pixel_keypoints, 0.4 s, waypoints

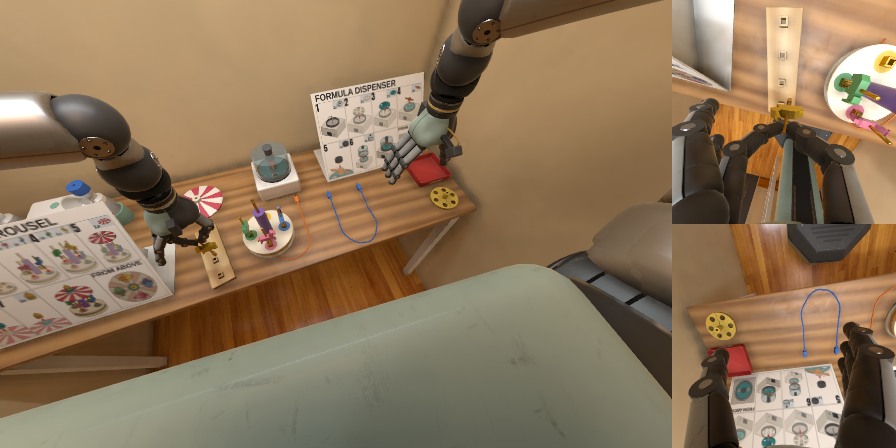R 201 -142 553, 0 52 86, -96 23 -14, 126, tips 0 -75 145, 23 74 147, 0 74 147, -23 74 147. L -342 39 548, -8 55 83, 87 -37 32, 0, tips 0 11 144, 23 -79 145, 0 -7 146, -23 -80 144. Base. Camera 668, 0 -52 -86

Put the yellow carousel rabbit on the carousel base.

R598347500606404500552421500 L339403469368462472363464477t500492497i500502501m500513494r500502501 B500500500
